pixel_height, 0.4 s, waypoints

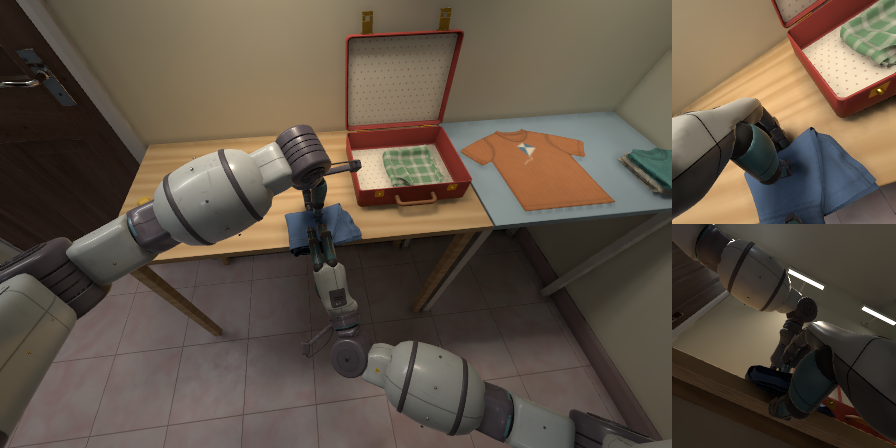R -48 575 352, -28 17 94, -1 -98 18, 71, tips 21 12 154, 30 104 155, 6 104 154. L -53 574 458, 5 97 -23, 21 -23 -95, 21, tips 22 -37 153, 29 -79 155, 6 -79 154. Base. Head -6 54. Camera 599, 0 81 59, 100 0 0

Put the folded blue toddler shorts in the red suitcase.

R315245023500500500501t500500500i500500500m500500500 L315214025499500500499t500499500i500500500m500501500 B500500500
